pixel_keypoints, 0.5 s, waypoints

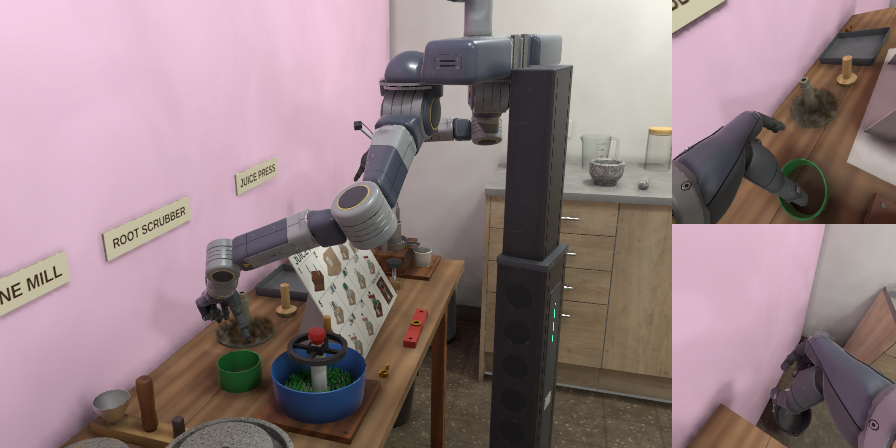R 76 -166 2081, -50 78 37, 22 -30 93, 18, tips 15 23 124, 15 70 125, 6 43 74, -10 40 66, -22 39 60. L -227 222 1325, 21 88 42, 59 22 -77, 96, tips 15 12 123, 23 -101 126, 6 -106 125, -10 -40 66, -22 -39 59. Base. Camera 725, -4 -95 -30

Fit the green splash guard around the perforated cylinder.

R539385500520429502522426498t499500500i500500500m499500500l500500500 L383615482412699481387669482t500500500i500496499m500500500r500500500l500500499 B500500500
